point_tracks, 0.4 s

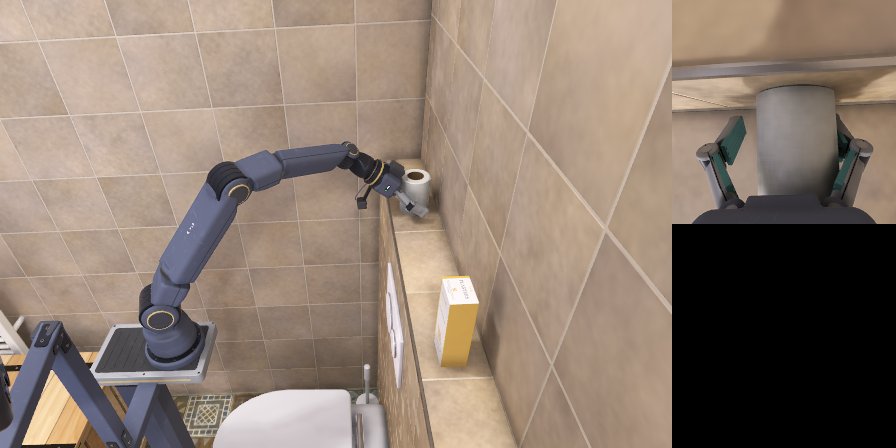R 214 -56 1110, 84 45 30, 4 -60 80, 87. Camera 657, -5 -80 -60
0: (382.4, 177.0, 1.074)
1: (424.0, 213.0, 1.067)
2: (418.9, 188.9, 1.153)

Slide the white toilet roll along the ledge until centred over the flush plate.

0: (383.5, 190.2, 1.026)
1: (427.0, 228.1, 1.020)
2: (421.5, 201.8, 1.105)
